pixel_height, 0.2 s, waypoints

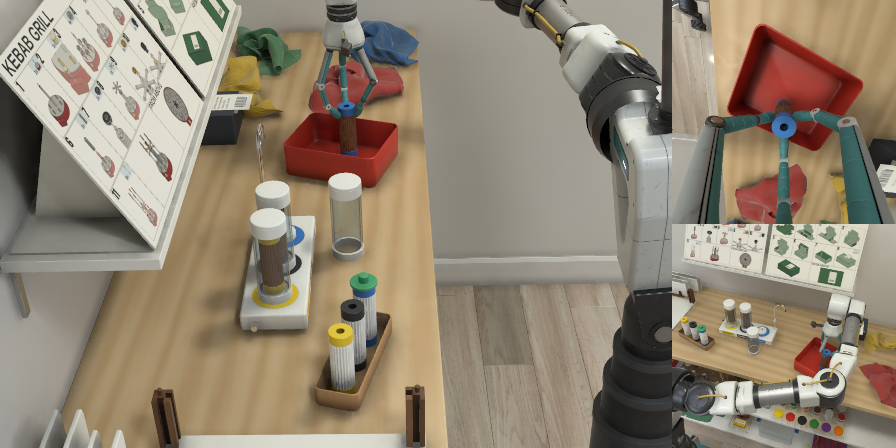R -24 933 1867, 0 100 0, -90 0 43, 30, tips 0 -22 199, 19 11 199, -18 11 199. Base. Camera 1042, -3 54 84, 100 5 0

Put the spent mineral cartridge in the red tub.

R346109109500498500508t500496500i503502500m496502500 B499500500
